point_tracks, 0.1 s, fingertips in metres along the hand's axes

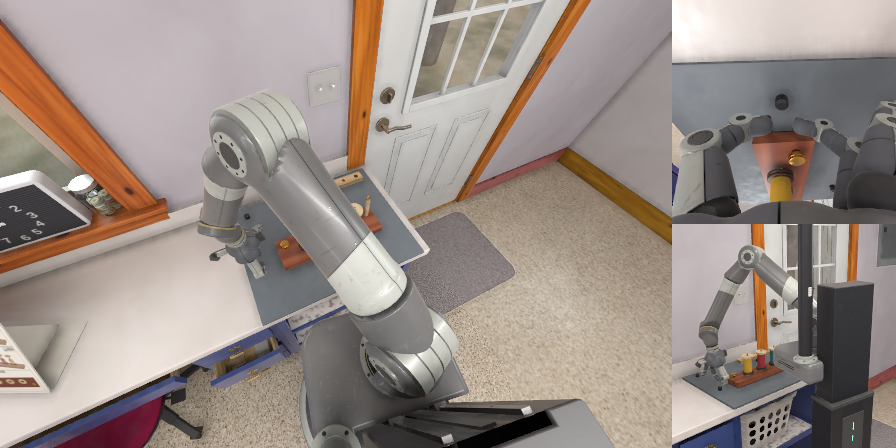R -261 123 916, 14 46 88, -37 -80 48, 24, tips 0 -26 157, 30 122 160, 0 21 159, -30 123 158. Base. Head -15 56. Camera 1661, 0 -57 -82
0: (244.2, 245.2, 0.811)
1: (260.9, 264.2, 0.905)
2: (258.0, 253.3, 0.926)
3 thumb: (0.000, -0.026, 0.157)
4 index: (0.030, 0.122, 0.160)
5 middle: (0.000, 0.021, 0.159)
6 ring: (-0.030, 0.123, 0.158)
base: (0.000, 0.000, 0.000)
head: (-0.257, 0.970)

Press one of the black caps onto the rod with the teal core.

0: (243.0, 246.7, 0.814)
1: (259.7, 265.6, 0.908)
2: (256.8, 254.3, 0.930)
3 thumb: (0.000, -0.025, 0.158)
4 index: (0.030, 0.125, 0.157)
5 middle: (0.000, 0.023, 0.160)
6 ring: (-0.030, 0.125, 0.157)
head: (-0.255, 0.970)
